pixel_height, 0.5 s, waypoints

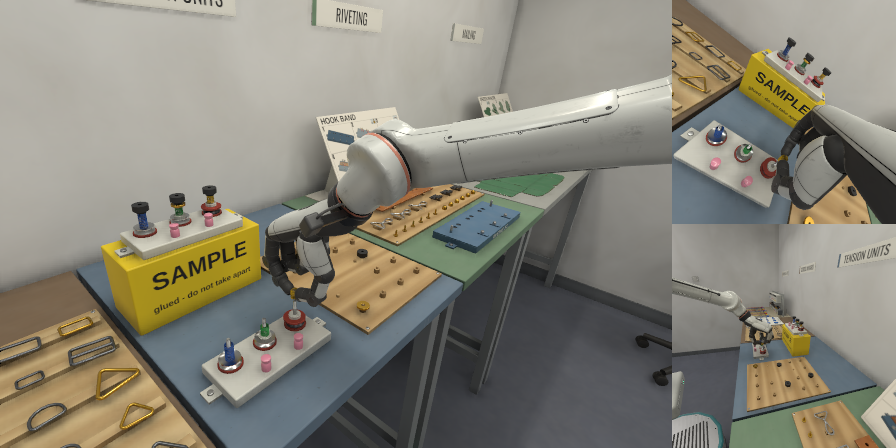R -50 375 513, -2 100 0, -74 -2 67, 0, tips 25 50 154, 26 80 157, 9 63 92, -15 60 82, -31 59 74. Camera 441, 2 42 91, 100 -5 0

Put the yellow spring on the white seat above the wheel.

R295302052500500502500t501503499i500497499m500500500r500500500l501500500
